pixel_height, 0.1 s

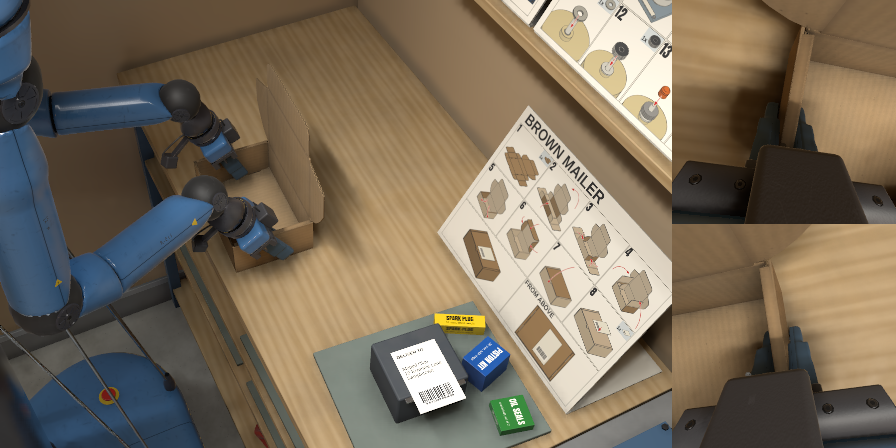R -91 1229 1023, 52 82 22, 39 0 -92, 13. L -187 1229 1227, 37 91 16, 39 0 -92, 14. Base. Camera 1255, 0 75 66, 100 -1 0

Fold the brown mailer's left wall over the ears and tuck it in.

R281248023500501499491 L236168025509500481497 B500500500
